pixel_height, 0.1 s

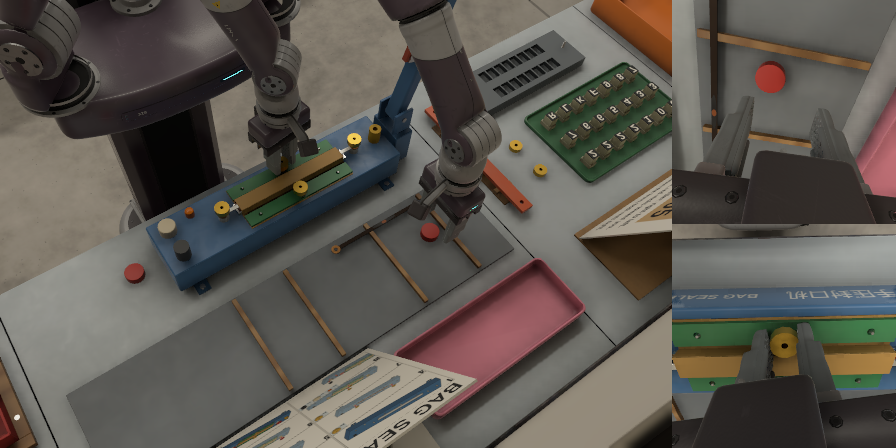R -55 889 657, 0 100 0, 72 0 69, 24. L 216 894 544, -1 100 0, 57 1 -82, 52. Base. Camera 973, 4 86 51, 100 -5 0

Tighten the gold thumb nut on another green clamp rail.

R280159084500515500476 L439220078 B500500500
